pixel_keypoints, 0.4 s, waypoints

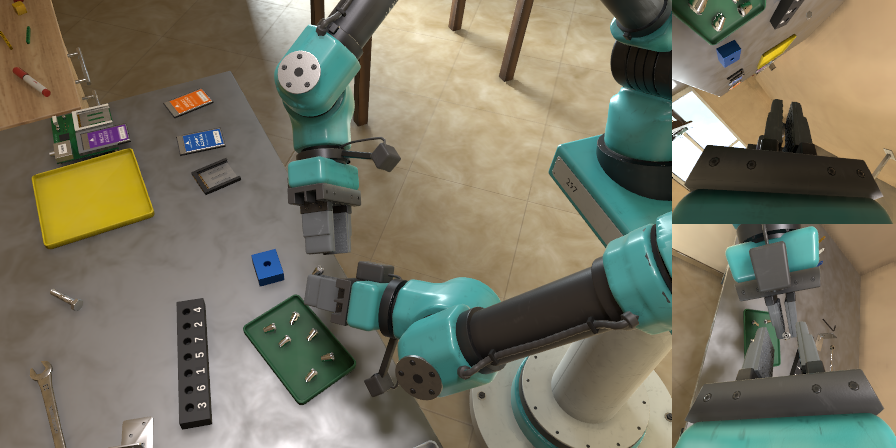R -10 26 781, 6 99 -11, -51 -6 -86, 30. L -21 85 783, -85 -13 52, -51 -6 -86, 8. Camera 798, 0 -64 -77

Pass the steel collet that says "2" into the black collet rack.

R488417495501556491484556500 L567627500477599503487598498
